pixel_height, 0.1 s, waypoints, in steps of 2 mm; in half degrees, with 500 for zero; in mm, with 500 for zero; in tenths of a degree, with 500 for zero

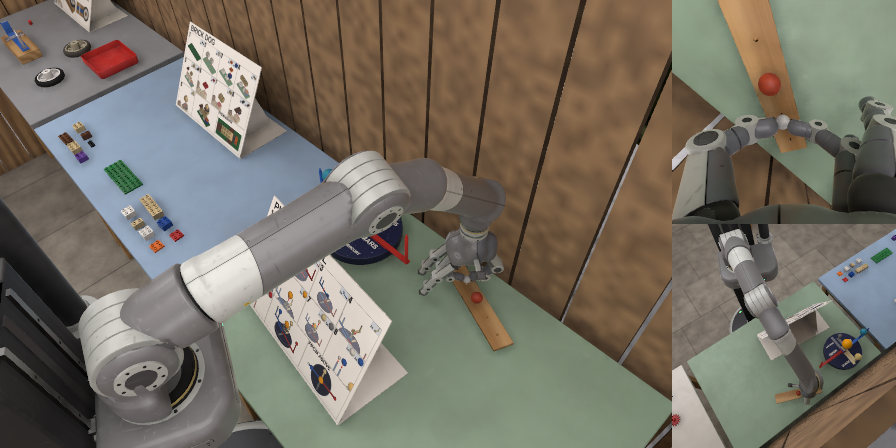R 216 1083 757, -1 100 0, -100 -1 2, 10, tips 0 -19 158, 30 104 172, 0 14 160, -30 101 173. Base. Camera 1881, -7 75 66, 100 9 0

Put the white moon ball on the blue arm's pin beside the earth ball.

R459273424500500500490t500503499i500496502m500495498r500499500 B500500500
